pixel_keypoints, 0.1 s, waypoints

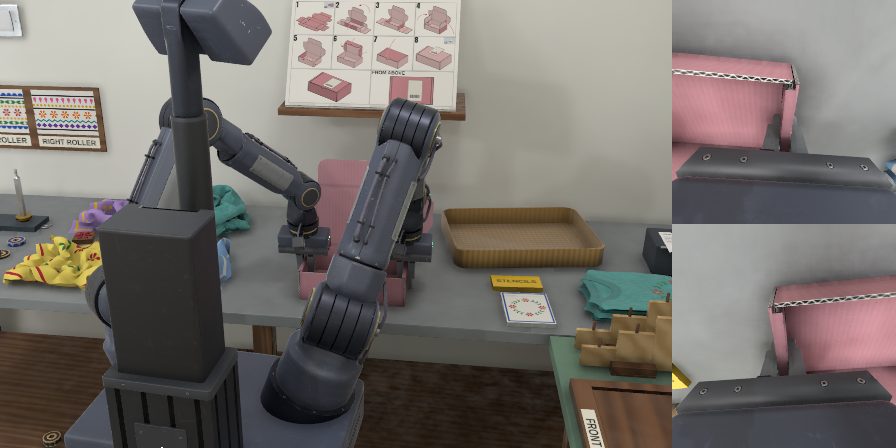R 156 130 1679, 4 84 54, -99 -5 16, 9. L -66 117 1712, 4 84 53, -99 -5 16, 9. Base. Camera 801, -1 -92 -39

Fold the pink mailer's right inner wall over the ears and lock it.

R570527503573594503564593502 L467509501466574500474575501 B500500500
